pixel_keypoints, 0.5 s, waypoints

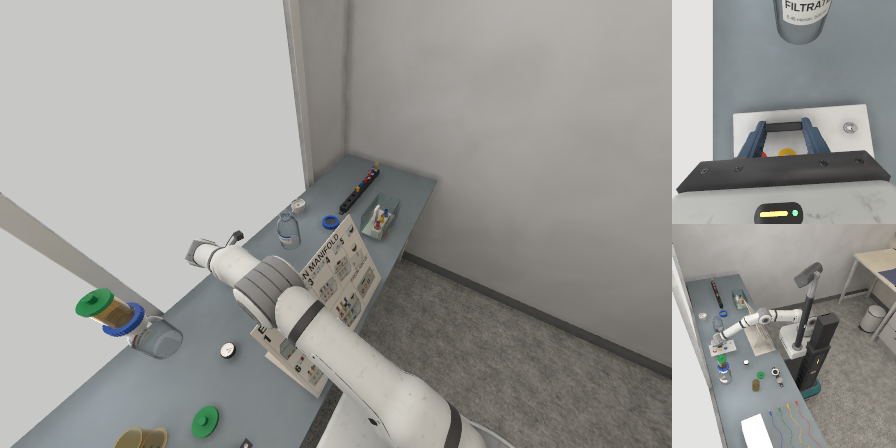R -328 154 846, 24 32 92, 85 38 -36, 50. Base. Head 33 46. Camera 755, 0 -69 -72

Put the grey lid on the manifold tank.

R397479375411493391426499403 B500500500
